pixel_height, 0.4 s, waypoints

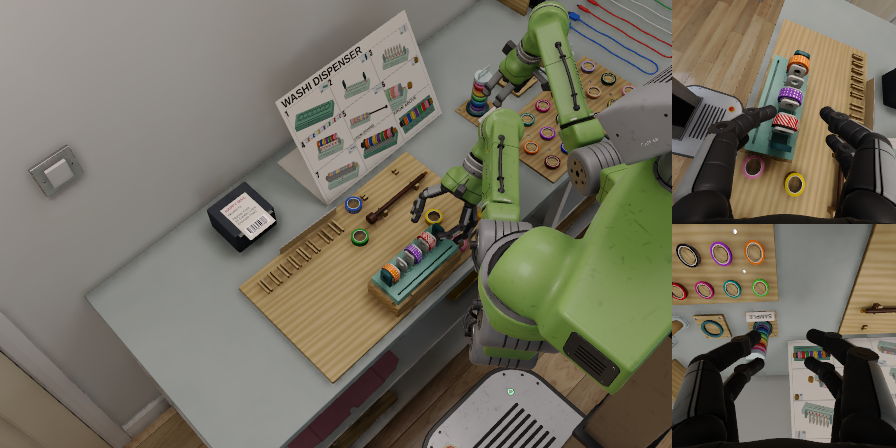R 333 1255 1156, -19 96 20, -73 0 -68, 50, tips 18 -33 147, 18 33 147, -18 33 147, -18 -33 147. L 158 1316 819, -49 76 -43, -81 -21 55, 48, tips 18 48 147, 18 -16 147, -18 -51 147, -18 61 147. Base. Camera 1462, -4 84 54, 100 5 0

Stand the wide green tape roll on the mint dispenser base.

R502089207500500500501t500500500i500500500m500501500r500499500 L423217173533459523500t500500500i500500500m500500500r500500500 B500500500
